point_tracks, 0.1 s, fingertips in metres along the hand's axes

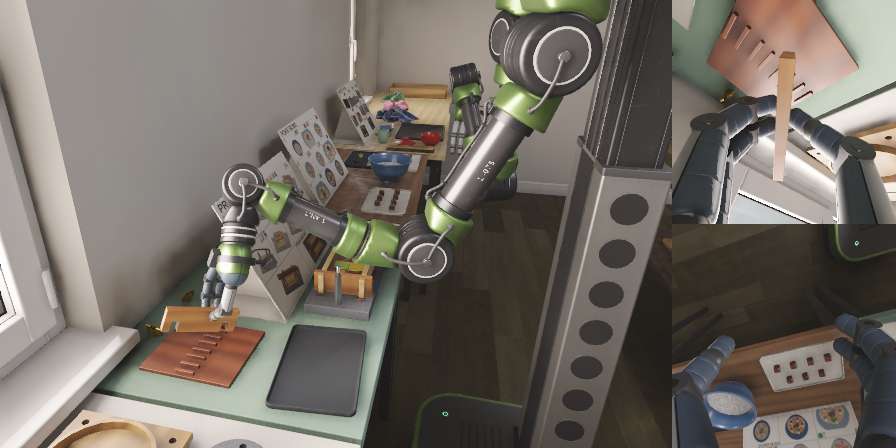R 406 -256 1583, 0 91 41, -41 37 -83, 92, tips 0 -55 145, 12 54 147, -12 54 147. L -226 158 896, -40 81 42, 38 57 -73, 6, tips 0 11 145, 12 -12 146, -12 -12 147. Base. Camera 1428, 0 -91 -41
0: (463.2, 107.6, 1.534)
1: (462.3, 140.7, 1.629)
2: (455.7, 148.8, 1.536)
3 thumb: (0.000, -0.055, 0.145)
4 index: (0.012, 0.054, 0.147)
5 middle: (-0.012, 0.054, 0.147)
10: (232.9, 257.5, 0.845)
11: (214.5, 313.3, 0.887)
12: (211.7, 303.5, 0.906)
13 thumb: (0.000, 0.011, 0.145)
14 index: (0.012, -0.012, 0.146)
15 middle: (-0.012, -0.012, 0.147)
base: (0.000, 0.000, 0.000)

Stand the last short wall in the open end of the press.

0: (463.1, 107.6, 1.534)
1: (462.3, 140.7, 1.630)
2: (455.5, 148.9, 1.536)
10: (270.0, 252.9, 0.868)
11: (236.1, 298.3, 0.912)
12: (230.7, 289.9, 0.918)
13 thumb: (0.000, -0.007, 0.136)
14 index: (0.012, 0.002, 0.141)
15 middle: (-0.012, 0.004, 0.140)
